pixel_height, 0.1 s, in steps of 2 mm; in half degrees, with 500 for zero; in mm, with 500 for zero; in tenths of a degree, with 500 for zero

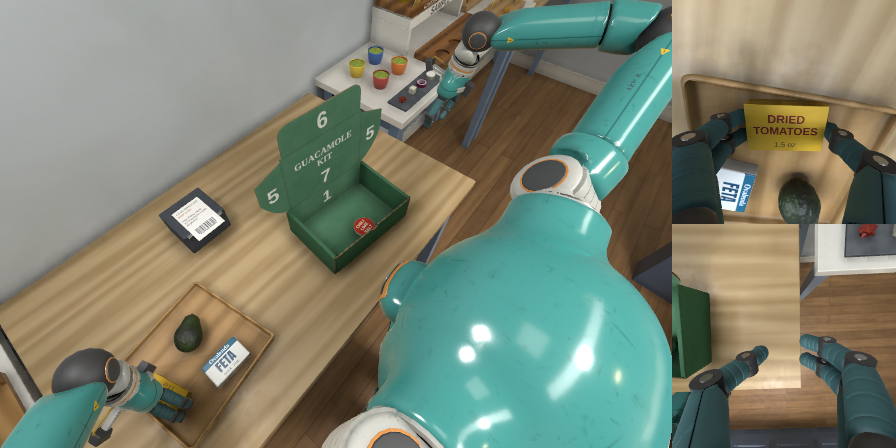R 253 573 720, -14 98 12, 64 0 77, 34, tips 0 -26 145, 12 25 146, -12 25 147. L -342 715 80, -1 100 1, -90 -1 43, 80, tips 0 51 145, 12 -47 147, -12 -46 147. Base. Camera 1564, -1 83 56, 100 1 0

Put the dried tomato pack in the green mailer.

R434116495500500500501t500500500i500500500m500501500 L161395427500500500485t500494500i500505500m500506500 B500500500
